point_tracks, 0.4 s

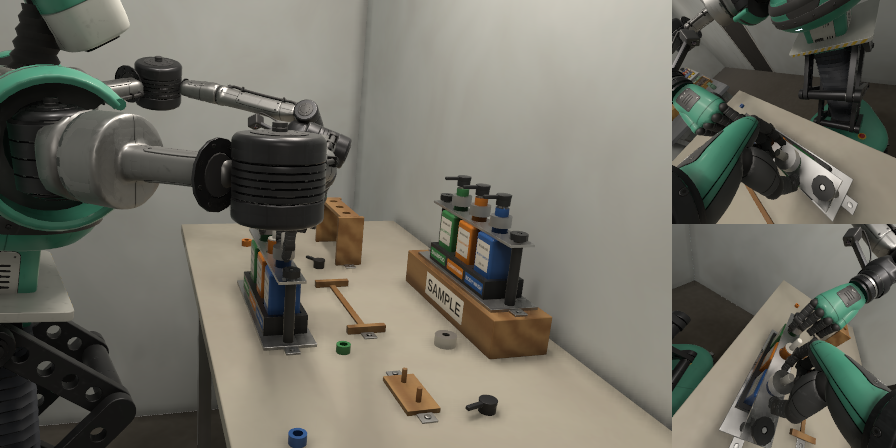R -88 41 1116, -17 96 23, -24 -26 94, 27, tips 15 17 124, 16 76 125, 6 44 66, -10 42 58, -22 41 53. L -129 -2 1257, -19 94 29, 23 -25 94, 30, tips 15 -16 124, 15 -78 126, 6 -44 73, -10 -40 64, -21 -39 58. Base. Camera 1293, 6 -96 -27
0: (293.9, 178.1, 1.089)
1: (285.1, 251.5, 1.094)
2: (280.6, 243.2, 1.138)
3: (0.015, 0.017, 0.124)
4: (0.016, 0.076, 0.125)
5: (0.006, 0.044, 0.066)
6: (-0.010, 0.042, 0.058)
7: (-0.022, 0.041, 0.053)
10: (277.9, 161.4, 1.222)
11: (271.7, 219.0, 1.280)
12: (263.2, 225.5, 1.233)
13: (0.015, -0.016, 0.124)
14: (0.015, -0.078, 0.126)
15: (0.006, -0.044, 0.073)
16: (-0.010, -0.040, 0.064)
17: (-0.021, -0.039, 0.058)
base: (0.000, 0.000, 0.000)

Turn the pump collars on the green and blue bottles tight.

0: (289.2, 176.4, 1.098)
1: (295.2, 249.4, 1.107)
2: (270.3, 244.4, 1.126)
4: (0.015, 0.077, 0.125)
5: (0.006, 0.043, 0.074)
6: (-0.010, 0.041, 0.064)
7: (-0.021, 0.039, 0.058)
10: (276.6, 159.9, 1.233)
11: (260.6, 218.9, 1.275)
12: (274.7, 225.4, 1.238)
14: (0.015, -0.077, 0.126)
15: (0.006, -0.044, 0.074)
16: (-0.010, -0.040, 0.066)
17: (-0.021, -0.039, 0.059)
